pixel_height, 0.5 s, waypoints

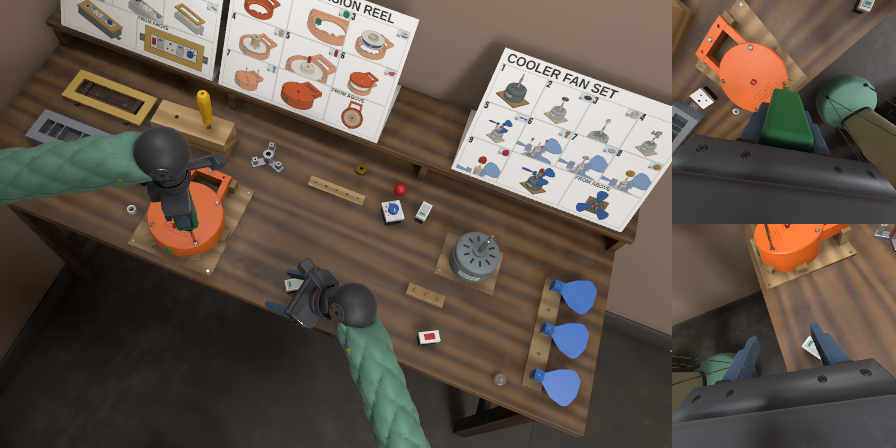R -16 1100 358, -63 69 36, 50 0 86, 72. L -214 985 477, 0 100 0, 22 0 -98, 42. Base. Camera 1201, 8 90 42, 100 -9 0

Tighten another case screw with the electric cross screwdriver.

R281289101500500500500 L183212209500500499490 B500500500
